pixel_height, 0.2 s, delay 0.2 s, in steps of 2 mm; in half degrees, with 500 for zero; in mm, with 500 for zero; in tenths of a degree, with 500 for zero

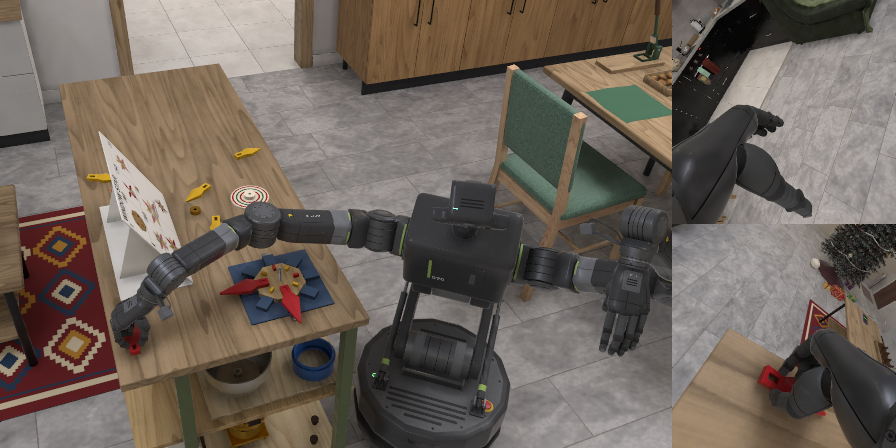R -426 1296 1098, 1 100 0, -95 0 -31, 9, tips 15 28 124, 15 61 125, 6 44 72, -10 40 64, -21 39 57. L 605 1020 950, 0 100 0, 29 0 96, 96, tips 15 12 123, 21 -106 124, 4 -106 125, -13 -107 122, -28 -104 102. Base. Camera 2103, 3 63 77, 100 -5 0

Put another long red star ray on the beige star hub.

R149336432500499501491t505537484i506468483m500500496r500500496l501501497 L606325541500500500500t500500500i500500500m500500500 B500500500
